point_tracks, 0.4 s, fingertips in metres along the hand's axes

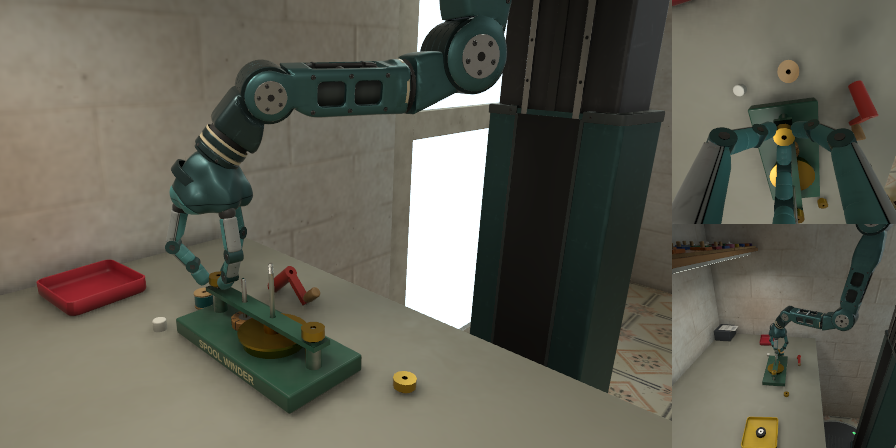R -154 65 655, 0 95 31, 99 -4 12, 20, tips 0 -19 151, 16 9 152, -15 9 151. Base. Camera 340, 0 -95 -31
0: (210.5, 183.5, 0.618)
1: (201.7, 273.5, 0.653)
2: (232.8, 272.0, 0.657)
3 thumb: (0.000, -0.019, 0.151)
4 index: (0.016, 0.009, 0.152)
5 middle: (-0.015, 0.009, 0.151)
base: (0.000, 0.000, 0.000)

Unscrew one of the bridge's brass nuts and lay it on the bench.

0: (210.4, 181.4, 0.618)
1: (202.1, 270.0, 0.657)
2: (232.5, 271.5, 0.653)
3 thumb: (0.000, -0.020, 0.152)
4 index: (0.017, 0.010, 0.152)
5 middle: (-0.016, 0.009, 0.152)
